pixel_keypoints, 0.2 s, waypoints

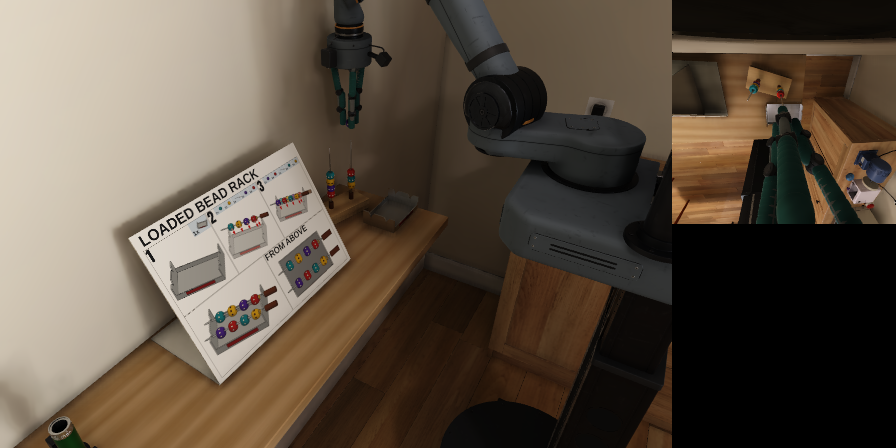R 34 -254 1188, 3 82 57, -18 -56 81, 19. Base. Camera 724, -2 -82 -57

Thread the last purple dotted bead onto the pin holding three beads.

R513282509515358511511349506
